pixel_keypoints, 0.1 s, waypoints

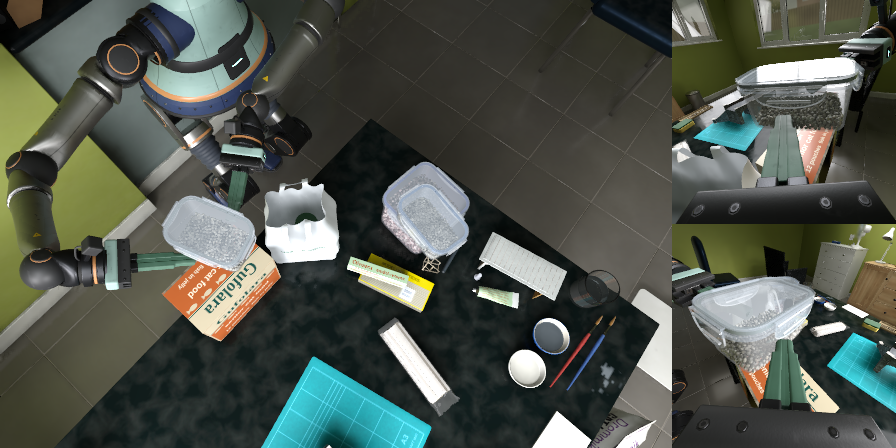R -275 66 831, 91 -4 41, 19 92 -34, 0. L -202 -17 871, -14 98 -17, -99 -14 6, 0. Camera 1841, 1 -35 -94

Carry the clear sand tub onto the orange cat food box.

R291584559356565557358579557 L397431547382514548395516549
